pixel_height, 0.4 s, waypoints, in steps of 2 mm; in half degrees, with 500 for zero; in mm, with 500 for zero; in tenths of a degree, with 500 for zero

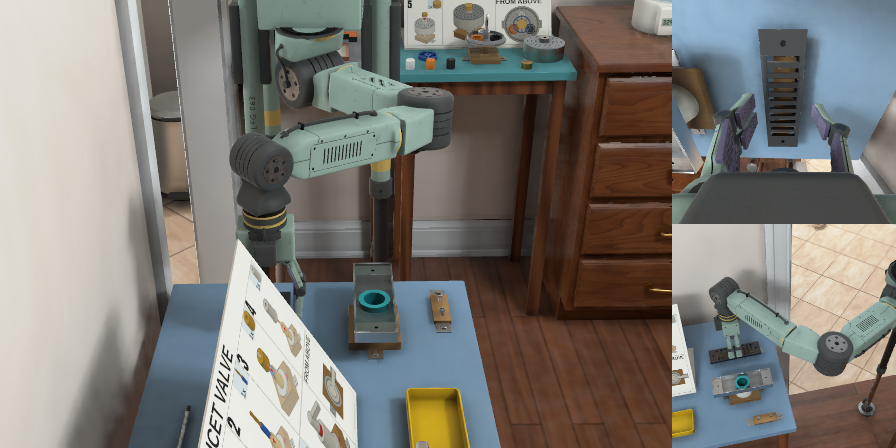R -113 795 1114, 0 100 0, -100 0 -4, 72. Base. Camera 1674, -1 51 86, 100 1 0

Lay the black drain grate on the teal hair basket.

R271317427500500500495 B500500500
